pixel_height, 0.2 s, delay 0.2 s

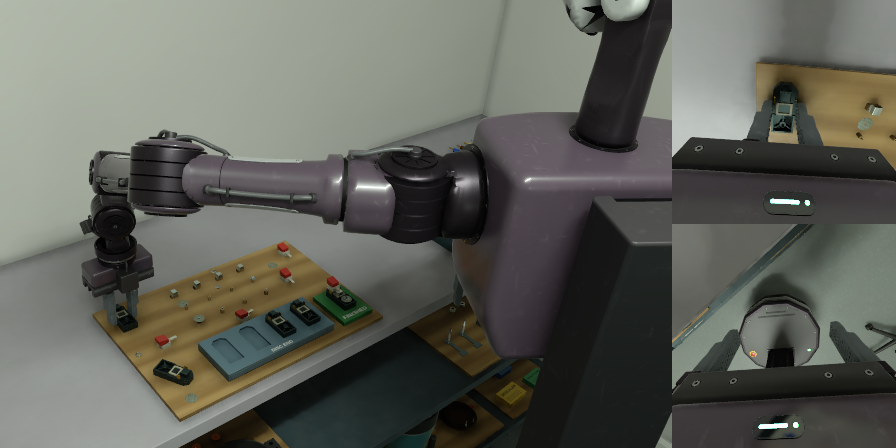R 366 846 1119, 0 100 0, 99 0 15, 110. L -312 860 1018, 0 100 0, 76 0 65, 28. Base. Camera 888, 4 53 85, 100 -8 0

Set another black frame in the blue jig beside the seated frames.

R486296041500500500500 L131305047500500500496 B500500500
